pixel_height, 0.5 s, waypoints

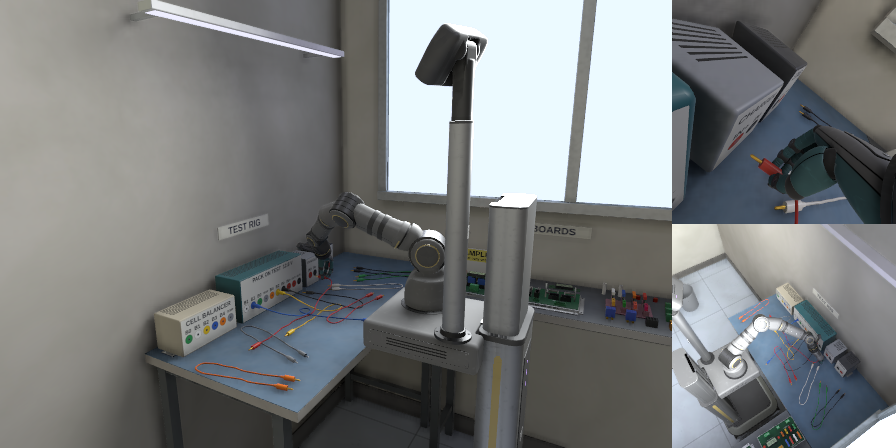R -60 574 1620, -16 99 4, 54 6 84, 6, tips 12 30 104, 19 49 105, 4 49 105. Base. Camera 625, 0 22 98, 100 2 0

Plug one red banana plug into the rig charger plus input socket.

R320275051499508497494t502519492i498488495m499494497 B500500500
